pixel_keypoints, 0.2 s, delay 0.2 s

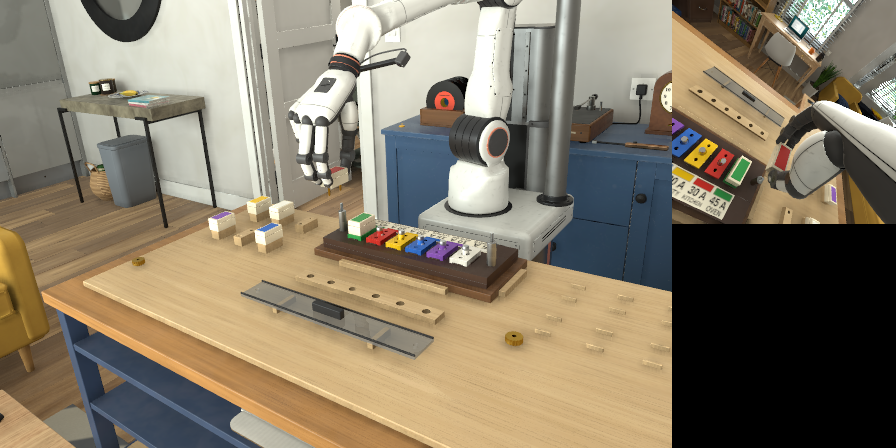R -5 -104 1146, 6 92 38, -62 33 -71, 48, tips 21 31 177, 34 100 178, 10 100 178, -14 60 80, -31 60 72. Base. Camera 1358, -7 -93 -37

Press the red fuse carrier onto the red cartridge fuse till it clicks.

R534355482545440479530452487t503533491i498483496m499484495r500500500l501500500
